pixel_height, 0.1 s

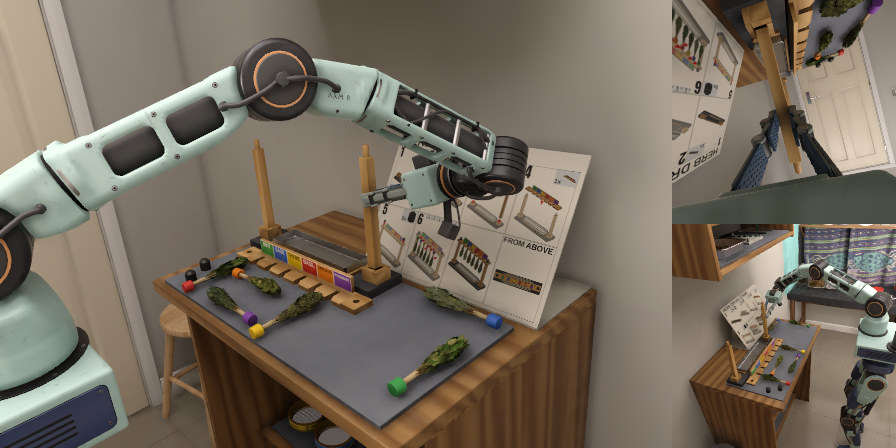R 43 325 956, -62 34 71, -75 -1 -66, 19. Base. Camera 529, -4 36 93, 100 10 0

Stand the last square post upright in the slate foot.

R376199198500500500491
